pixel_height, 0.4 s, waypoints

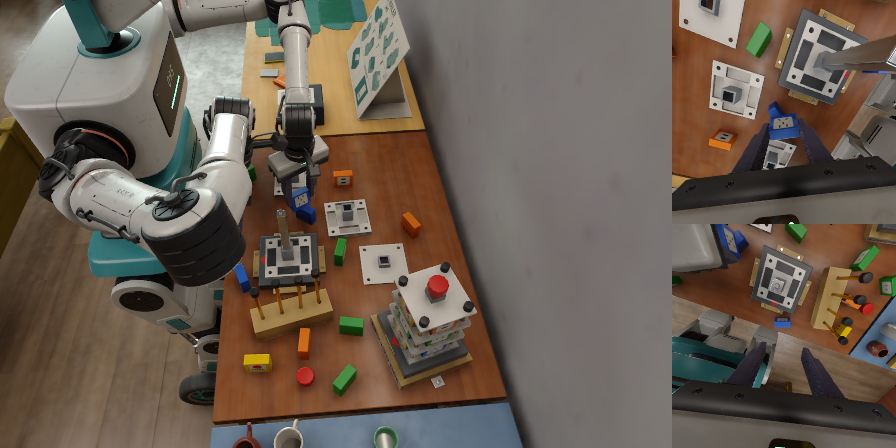R -217 702 539, -19 98 -9, 29 -3 -96, 65. L -100 824 724, -7 99 10, -84 0 -54, 51. Base. Camera 931, -1 79 61, 100 1 0

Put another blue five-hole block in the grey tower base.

R235250137501490505500 L304211119500436505494 B500500500
